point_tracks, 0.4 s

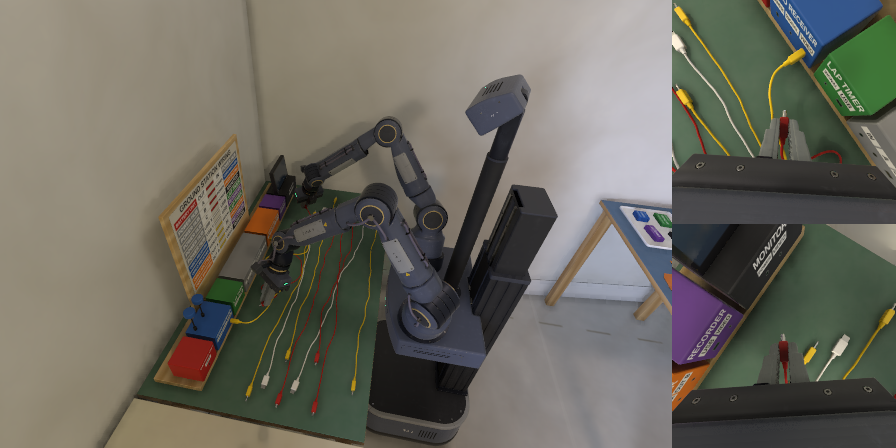R -133 -83 1517, -24 45 86, 88 -28 39, 11. L -223 241 1128, -35 86 37, -65 -51 56, 11. Base. Camera 988, 4 -76 -65
0: (308.7, 188.6, 1.414)
1: (300.6, 204.4, 1.511)
2: (307.1, 202.5, 1.523)
10: (275.7, 268.1, 1.083)
11: (262.1, 295.8, 1.136)
12: (267.4, 301.9, 1.119)
base: (0.000, 0.000, 0.000)

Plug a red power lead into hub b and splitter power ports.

0: (306.4, 195.0, 1.374)
1: (296.5, 212.3, 1.464)
2: (300.1, 210.2, 1.475)
10: (281.9, 253.3, 1.126)
11: (268.3, 278.0, 1.188)
12: (269.9, 282.4, 1.174)
